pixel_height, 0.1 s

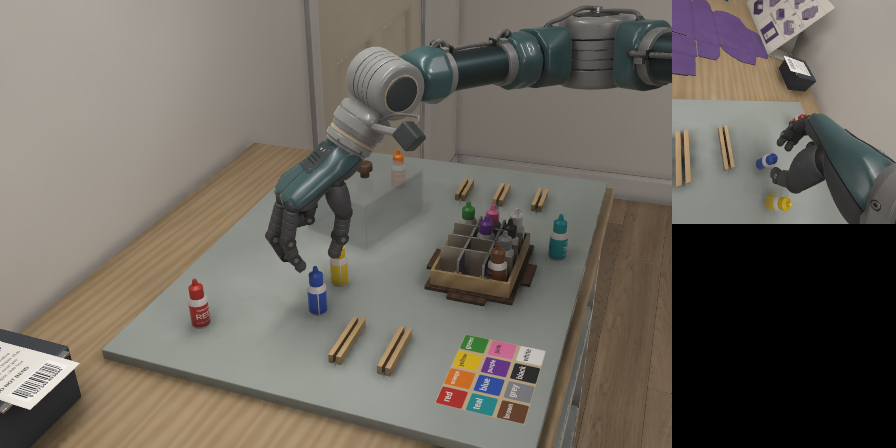R -48 496 824, 0 100 -1, -93 0 -38, 33, tips 14 23 124, 24 71 126, 6 71 125, -10 40 66, -22 39 60. Base. Camera 596, -2 48 87, 100 5 0

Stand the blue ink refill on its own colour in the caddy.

R315256096500500500499t501501500i500498500m500499500r500500500l500500500 B500500500
